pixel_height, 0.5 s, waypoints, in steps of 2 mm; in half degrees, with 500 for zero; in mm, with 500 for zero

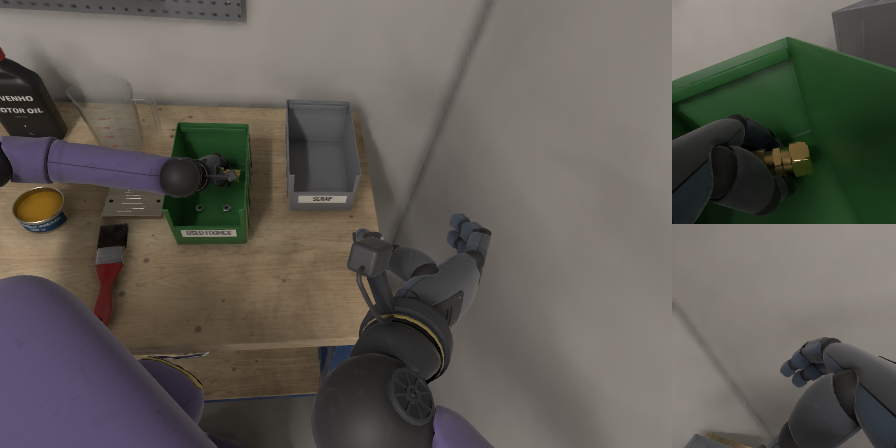R 112 331 227, -19 47 86, 98 5 19, 83, tips 17 -9 105, 26 90 107, 7 90 107. L -164 750 623, 34 93 13, 24 5 -97, 0, tips 17 -43 102, 26 -52 104, 7 -52 104. Camera 1669, 9 81 58, 99 -11 0

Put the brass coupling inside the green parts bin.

R404233665500501509464t500516501i500484500m500484500 L226184459499500500536t500531502i500476502m500477502
